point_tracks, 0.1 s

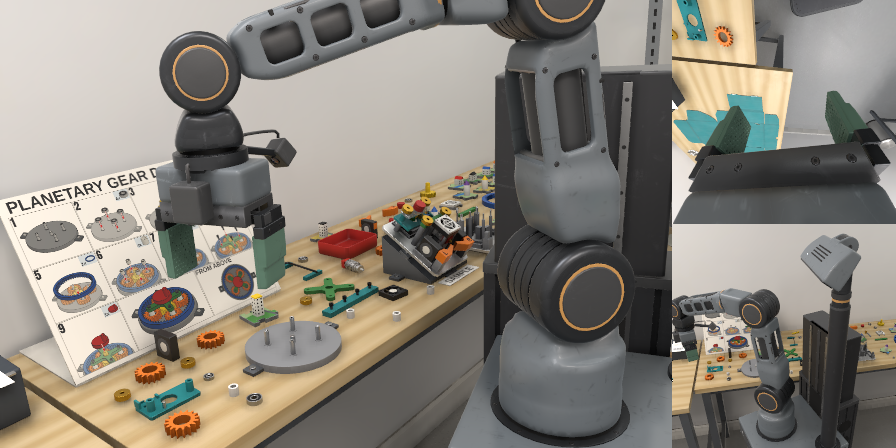R -110 41 637, 7 95 30, 91 6 -41, 94. Base. Camera 482, -7 -95 -29
0: (208.4, 144.6, 0.601)
1: (177.1, 259.7, 0.660)
2: (273.9, 270.1, 0.613)
base: (0.000, 0.000, 0.000)

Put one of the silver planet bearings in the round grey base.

0: (209.2, 143.9, 0.602)
1: (177.8, 258.9, 0.661)
2: (274.5, 269.2, 0.614)
base: (-0.015, 0.000, -0.013)
